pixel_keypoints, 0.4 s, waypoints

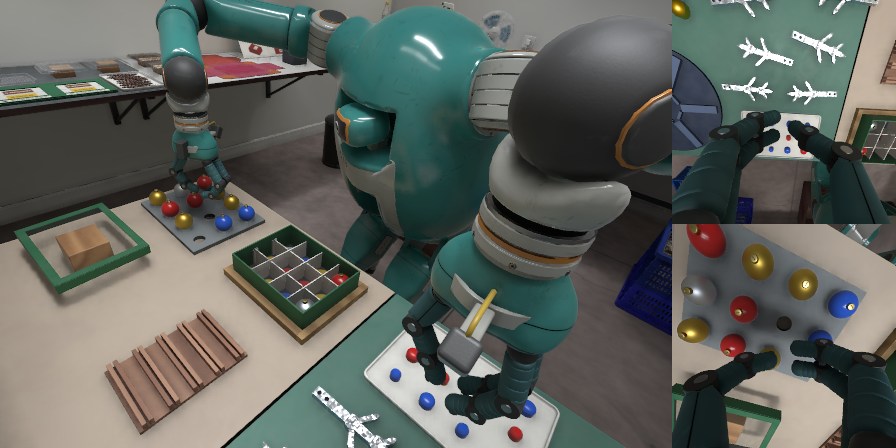R -286 -64 738, -10 81 58, 96 24 -16, 13, tips 0 -15 129, 12 14 130, -12 15 131. L 99 134 297, -10 81 58, -74 -45 51, 7, tips 0 13 146, 12 -12 147, -12 -12 146. Base. Camera 478, 10 -81 -58

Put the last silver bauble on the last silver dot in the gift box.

R333352592337424588350431579t500500500i500500500m500500500 L665580499601717495626744503t500500500i500500500m500500500 B500500500
